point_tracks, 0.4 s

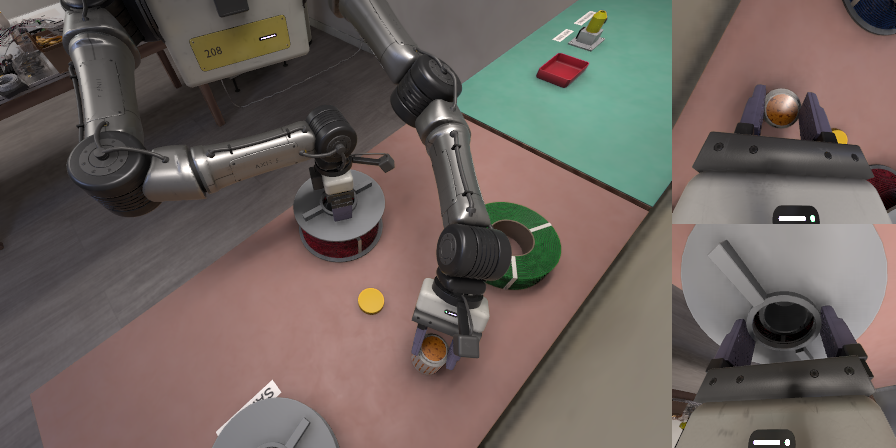R 4 -55 682, 8 56 82, 21 80 -57, 81. L 156 197 502, -18 91 37, -91 -30 28, 43. Base. Camera 632, -8 -56 -82
0: (332.0, 156.0, 0.584)
1: (332.2, 180.3, 0.711)
2: (342.2, 215.7, 0.654)
10: (458.4, 283.6, 0.458)
11: (414.2, 339.8, 0.511)
12: (454.0, 356.0, 0.493)
base: (0.000, 0.000, 0.000)

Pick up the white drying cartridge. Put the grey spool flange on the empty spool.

0: (331.1, 162.7, 0.593)
1: (332.3, 186.7, 0.717)
2: (341.0, 218.4, 0.667)
10: (458.3, 283.6, 0.458)
11: (415.9, 340.5, 0.510)
12: (452.1, 355.2, 0.494)
